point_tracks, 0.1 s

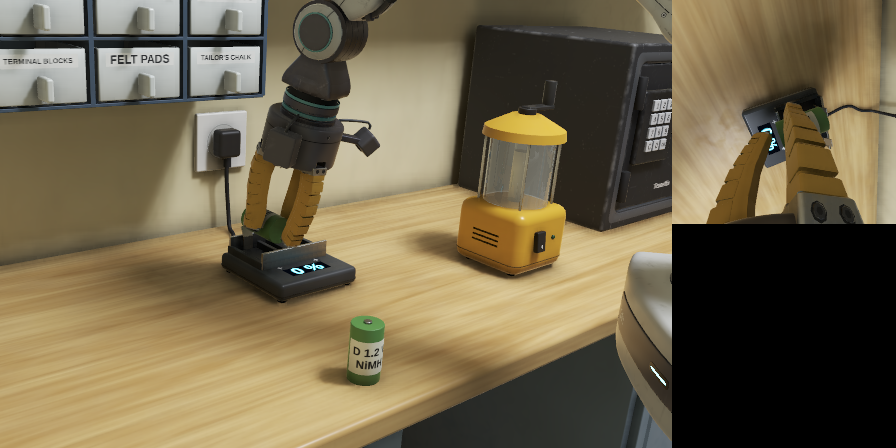R -72 6 922, -27 87 41, -61 -48 63, 34. Camera 371, 6 -95 -31
0: (300.7, 136.2, 0.874)
1: (288.2, 238.9, 0.905)
2: (263.2, 217.1, 0.939)

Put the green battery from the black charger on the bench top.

0: (309.6, 130.1, 0.855)
1: (286.0, 227.6, 0.897)
2: (274.9, 217.7, 0.912)
